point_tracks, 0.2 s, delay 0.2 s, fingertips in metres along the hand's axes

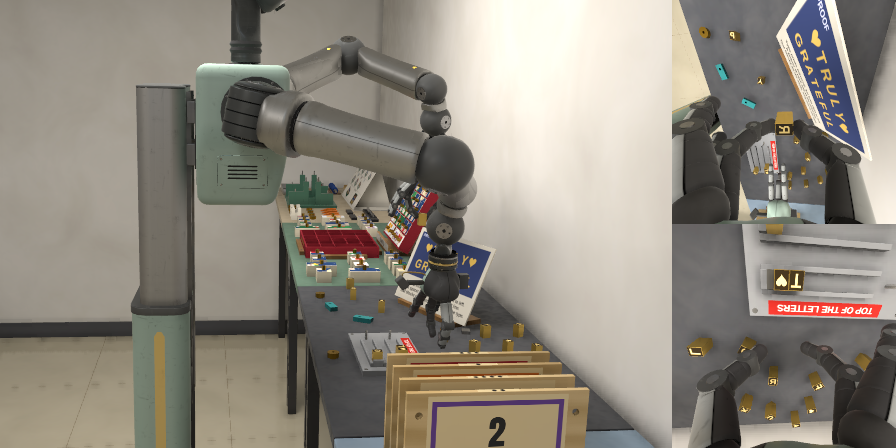R 212 231 1686, -4 97 25, -23 -25 94, 38, tips 0 -29 145, 23 102 130, 0 27 147, -23 102 130. L 217 -27 2022, -12 97 19, 99 12 1, 15, tips 0 18 144, 23 -77 145, 0 -15 146, -23 -78 145. Base. Camera 611, 2 -98 -19
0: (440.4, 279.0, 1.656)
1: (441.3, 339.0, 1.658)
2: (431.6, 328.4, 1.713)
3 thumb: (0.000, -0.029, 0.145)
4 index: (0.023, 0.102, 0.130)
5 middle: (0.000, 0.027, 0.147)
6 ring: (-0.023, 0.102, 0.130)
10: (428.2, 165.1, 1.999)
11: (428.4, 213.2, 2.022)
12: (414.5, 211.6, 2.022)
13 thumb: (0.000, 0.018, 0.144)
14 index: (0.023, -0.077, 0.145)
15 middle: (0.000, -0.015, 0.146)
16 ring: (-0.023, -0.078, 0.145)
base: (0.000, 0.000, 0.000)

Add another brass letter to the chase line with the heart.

0: (457.0, 279.2, 1.656)
1: (449.6, 338.6, 1.661)
2: (461.4, 329.7, 1.708)
10: (417.8, 176.2, 1.886)
11: (413.7, 226.7, 1.908)
12: (405.3, 225.5, 1.908)
13 thumb: (0.000, 0.007, 0.140)
14 index: (0.023, -0.078, 0.145)
15 middle: (0.000, 0.002, 0.139)
16 ring: (-0.023, -0.079, 0.145)
